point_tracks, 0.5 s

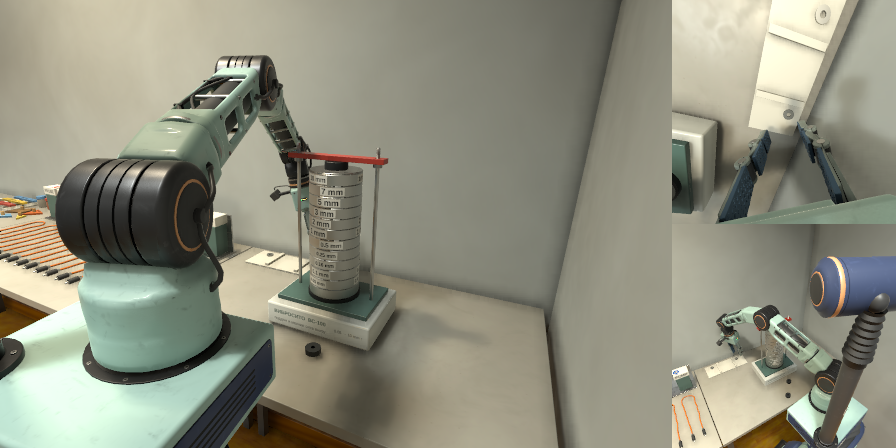R -59 61 1075, 21 93 31, -9 -29 95, 49. Base. Camera 465, 2 -95 -31
0: (305.4, 205.2, 1.038)
1: (315.4, 248.1, 1.042)
2: (314.4, 239.8, 1.108)
base: (0.000, 0.000, 0.000)

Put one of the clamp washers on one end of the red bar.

0: (305.3, 211.9, 1.045)
1: (315.2, 254.5, 1.050)
2: (314.7, 245.6, 1.115)
